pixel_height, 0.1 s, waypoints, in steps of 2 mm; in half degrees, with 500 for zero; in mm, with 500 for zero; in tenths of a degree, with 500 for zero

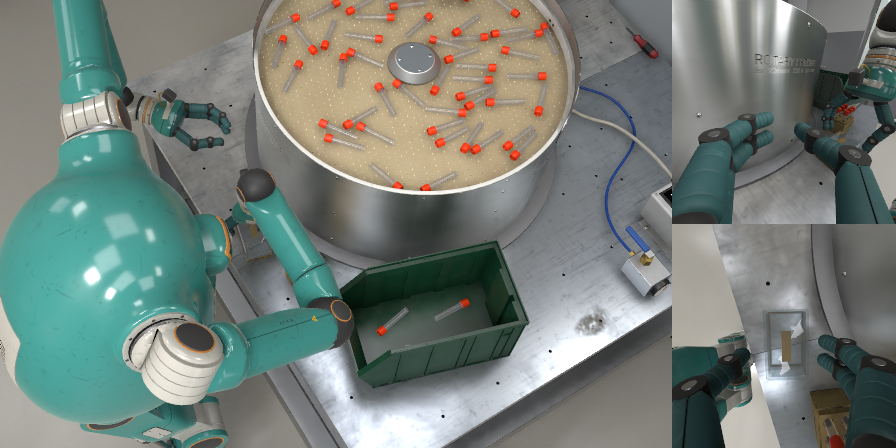R -100 1746 993, -7 98 20, 94 0 34, 75, tips 0 -47 145, 12 45 147, -12 45 147. L -173 1669 1175, 96 9 -28, -28 -4 -96, 22, tips 0 20 146, 12 -19 147, -12 -19 147. Base. Camera 2522, 4 87 50, 100 -4 0

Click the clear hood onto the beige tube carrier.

R253227385500498501501t500499501i500500500m500500500 L219133427500500500501t500501500i500500500m500500499 B500500500
